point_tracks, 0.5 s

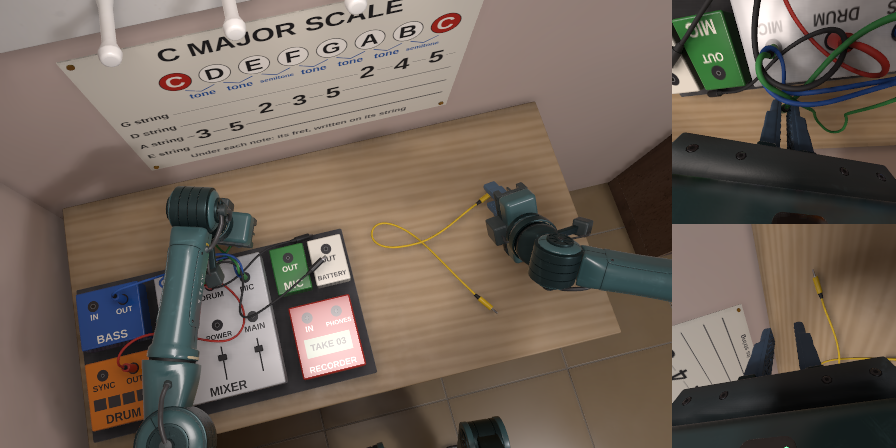R 265 -45 952, -16 -46 87, 29 82 49, 26. L -179 28 981, 7 23 97, -99 -11 10, 9. Base. Camera 1039, -1 -27 -96
0: (524.7, 230.0, 0.847)
1: (490.5, 184.7, 0.941)
2: (494.8, 207.7, 0.963)
10: (212.1, 223.0, 0.865)
11: (223.6, 238.1, 0.983)
12: (239.7, 239.9, 0.980)
base: (0.000, 0.000, 0.000)

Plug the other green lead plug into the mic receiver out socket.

0: (524.8, 230.0, 0.847)
1: (490.5, 184.7, 0.941)
2: (494.8, 207.7, 0.963)
10: (234.2, 225.2, 0.839)
11: (236.6, 235.5, 0.957)
12: (246.5, 241.8, 0.956)
